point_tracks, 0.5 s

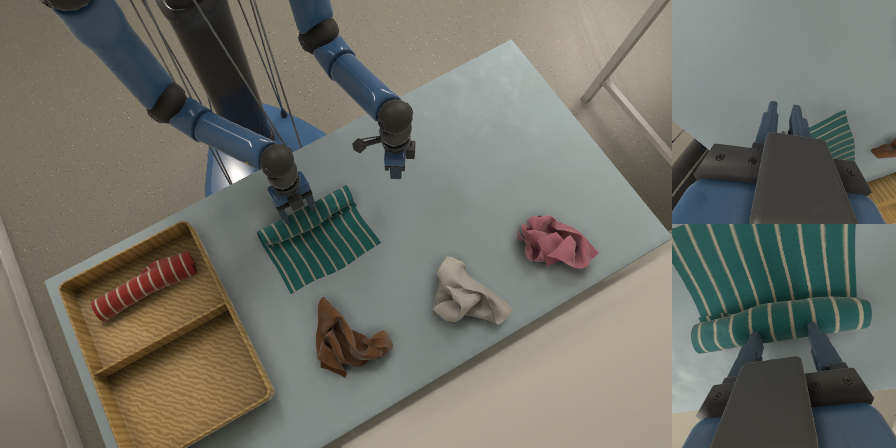R -99 -34 1339, 14 48 87, -88 47 -12, 66. L 155 -139 1323, 12 42 90, -11 90 -41, 20. Base. Camera 1318, -4 -31 -95
0: (286.7, 185.1, 1.235)
1: (311.4, 202.4, 1.344)
2: (282.4, 217.8, 1.334)
10: (394.8, 142.7, 1.216)
11: (394.9, 175.8, 1.315)
12: (395.9, 162.4, 1.332)
base: (0.000, 0.000, 0.000)

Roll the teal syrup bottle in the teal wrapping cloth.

0: (292.0, 195.1, 1.223)
1: (316.6, 211.8, 1.332)
2: (287.3, 227.3, 1.322)
10: (394.9, 142.8, 1.216)
11: (394.9, 175.8, 1.315)
12: (395.9, 162.4, 1.332)
